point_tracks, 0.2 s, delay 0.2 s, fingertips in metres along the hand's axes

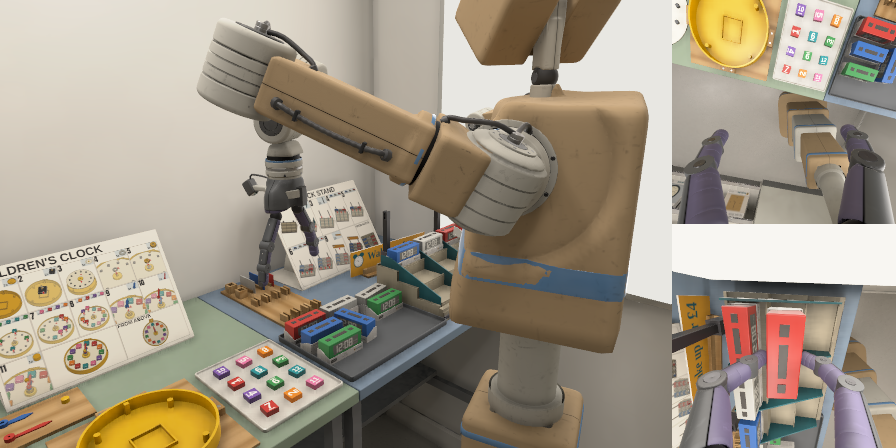R 423 -15 1550, -4 94 34, 69 27 -67, 34, tips 0 -26 146, 0 24 146. L -77 65 833, 3 96 28, 50 -26 83, 126, tips 0 75 146, 0 -74 147. Base. Camera 636, -3 -96 -29
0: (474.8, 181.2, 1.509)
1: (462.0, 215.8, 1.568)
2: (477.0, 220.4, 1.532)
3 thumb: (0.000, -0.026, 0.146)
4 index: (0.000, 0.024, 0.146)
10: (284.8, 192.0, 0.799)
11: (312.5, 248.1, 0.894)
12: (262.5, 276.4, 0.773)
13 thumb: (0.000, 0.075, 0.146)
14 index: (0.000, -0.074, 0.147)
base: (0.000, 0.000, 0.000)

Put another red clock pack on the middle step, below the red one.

0: (474.4, 185.4, 1.515)
1: (463.7, 220.3, 1.570)
2: (474.6, 223.7, 1.544)
3 thumb: (0.000, -0.014, 0.143)
4 index: (0.000, 0.006, 0.141)
10: (284.7, 192.0, 0.799)
11: (312.4, 248.1, 0.894)
12: (262.4, 276.5, 0.773)
